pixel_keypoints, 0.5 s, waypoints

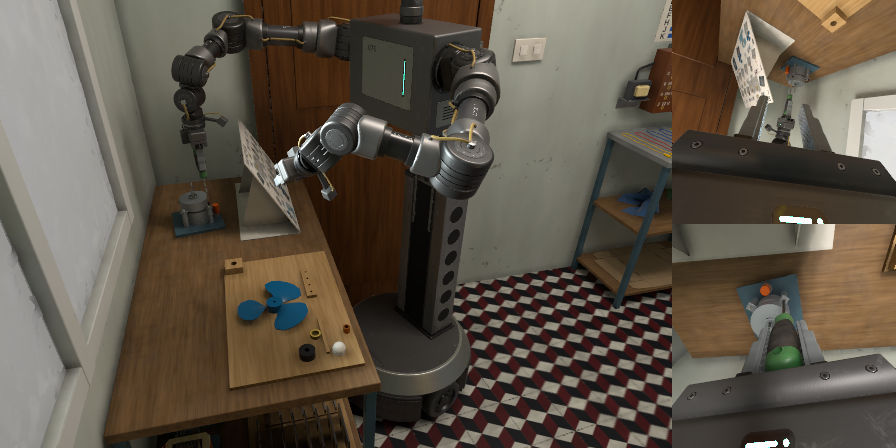R -420 -187 1512, 1 86 52, 37 47 -80, 33. L -117 -111 1183, -44 20 88, -82 30 -48, 40. Base. Camera 842, -2 -86 -52

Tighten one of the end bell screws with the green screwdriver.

R359351498360405489371408507 L470408500440436500462426500 B500500500
